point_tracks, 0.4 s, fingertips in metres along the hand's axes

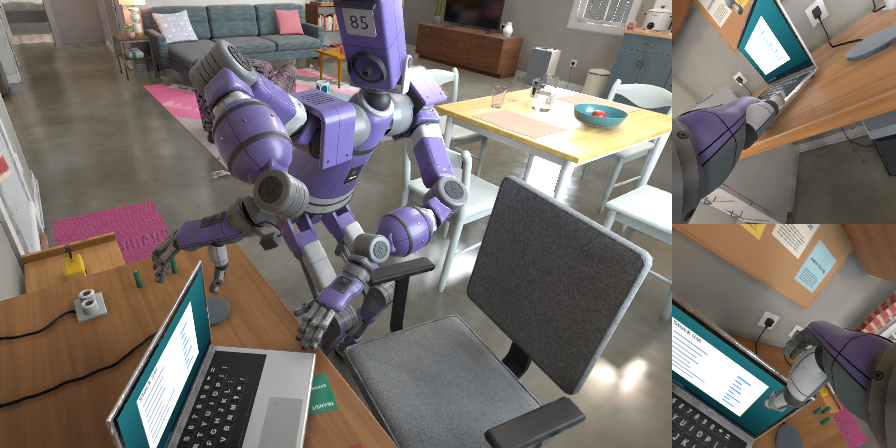R -247 95 729, -33 82 47, -94 -25 -22, 72, tips 17 6 125, 21 93 126, 4 93 126, -13 93 122. L -31 245 985, -22 94 26, 56 -10 82, 9, tips 55 -104 75, 23 -125 113, 0 -130 121, -21 -132 109. Camera 1472, 3 -85 -52
0: (202.4, 220.8, 0.672)
1: (216.5, 285.1, 0.739)
2: (161.1, 272.8, 0.718)
3 thumb: (0.017, 0.006, 0.125)
4 index: (0.021, 0.093, 0.126)
5 middle: (0.004, 0.093, 0.126)
6 ring: (-0.013, 0.093, 0.122)
10: (333.1, 282.7, 0.954)
11: (325.3, 328.2, 0.997)
12: (318.0, 332.0, 0.974)
13 thumb: (0.055, -0.104, 0.075)
14 index: (0.023, -0.125, 0.113)
15 middle: (0.000, -0.130, 0.121)
16 ring: (-0.021, -0.132, 0.109)

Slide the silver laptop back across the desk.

0: (245.4, 211.5, 0.696)
1: (268.2, 277.0, 0.760)
2: (203.5, 261.0, 0.754)
3 thumb: (0.015, -0.012, 0.123)
4 index: (0.021, 0.106, 0.124)
5 middle: (0.004, 0.106, 0.126)
6 ring: (-0.013, 0.106, 0.122)
10: (325.3, 259.0, 1.006)
11: (322.9, 298.4, 1.070)
12: (311.1, 305.2, 1.035)
14 index: (0.027, -0.143, 0.097)
15 middle: (0.004, -0.148, 0.108)
16 ring: (-0.018, -0.145, 0.097)
